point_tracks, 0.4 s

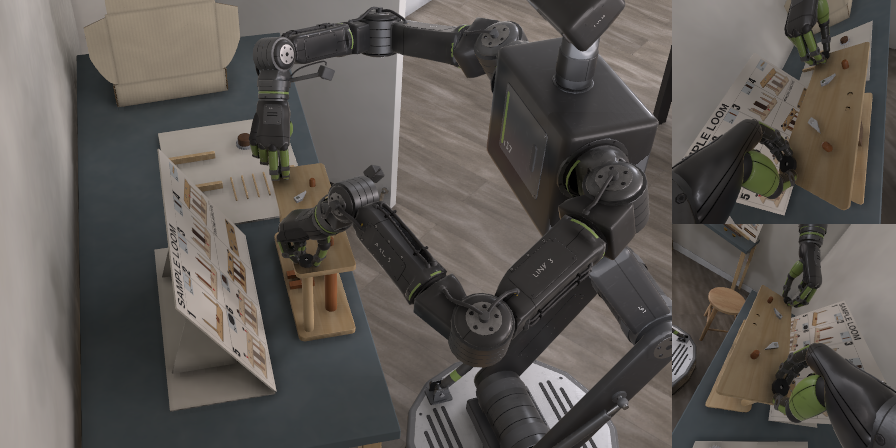R -107 -110 1900, 2 73 68, -6 68 -73, 19, tips 14 31 124, 24 64 125, 6 65 125, -10 40 61, -20 39 55. L -52 59 1715, 1 74 67, 85 35 -39, 18, tips 16 -30 124, 24 -62 125, 6 -64 125, -9 -40 61, -21 -40 55. Base. Camera 1410, 0 -73 -68
0: (277.4, 118.1, 1.818)
1: (282.0, 160.9, 1.914)
2: (279.9, 173.4, 1.886)
3: (0.014, 0.031, 0.124)
4: (0.024, 0.064, 0.125)
5: (0.006, 0.065, 0.125)
6: (-0.010, 0.040, 0.061)
7: (-0.020, 0.039, 0.055)
10: (303.9, 205.7, 1.634)
11: (315.0, 260.1, 1.707)
12: (297.0, 252.4, 1.722)
13: (0.016, -0.030, 0.124)
14: (0.024, -0.062, 0.125)
15: (0.006, -0.064, 0.125)
16: (-0.009, -0.040, 0.061)
17: (-0.021, -0.040, 0.055)
base: (0.000, 0.000, 0.000)

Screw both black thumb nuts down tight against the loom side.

0: (278.0, 118.2, 1.818)
1: (285.9, 164.9, 1.905)
2: (276.8, 169.9, 1.894)
3: (0.018, 0.055, 0.115)
4: (0.022, 0.052, 0.121)
5: (0.005, 0.052, 0.119)
6: (-0.010, 0.041, 0.058)
7: (-0.021, 0.040, 0.052)
10: (304.4, 206.2, 1.633)
11: (307.7, 261.0, 1.706)
12: (304.1, 252.4, 1.722)
13: (0.018, -0.057, 0.114)
14: (0.022, -0.049, 0.120)
15: (0.006, -0.050, 0.119)
16: (-0.010, -0.041, 0.057)
17: (-0.021, -0.040, 0.052)
